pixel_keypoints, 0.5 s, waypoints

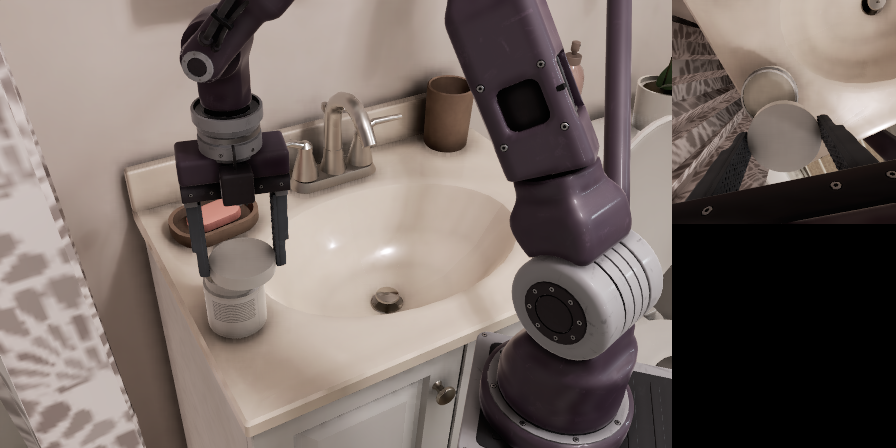R -106 37 772, 0 81 59, 97 -14 19, 74. Camera 620, 0 -80 -60

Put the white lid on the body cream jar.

R395414515366555516439540513
